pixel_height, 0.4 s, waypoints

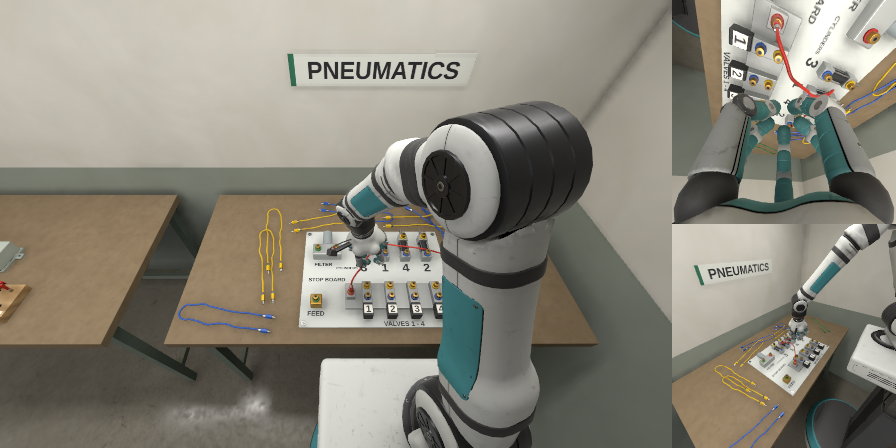R 106 705 463, 24 96 12, 50 -23 83, 25, tips 0 -20 146, 19 -6 147, 12 17 147, -12 16 147, -20 -6 147. Base. Camera 933, 0 77 64, 100 0 0

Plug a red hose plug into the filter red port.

R395241228484448497475t500514492i480506488m487483488r512483488l520506488 B500500500
